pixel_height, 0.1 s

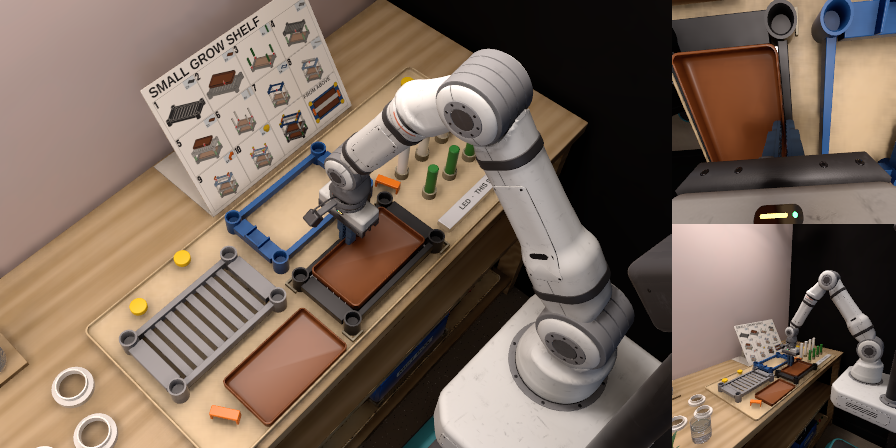R 27 1236 793, -1 100 0, -73 0 68, 7. Base. Camera 1286, 0 83 55, 100 0 0

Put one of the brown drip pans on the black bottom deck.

R346234050500500500511 B500500500
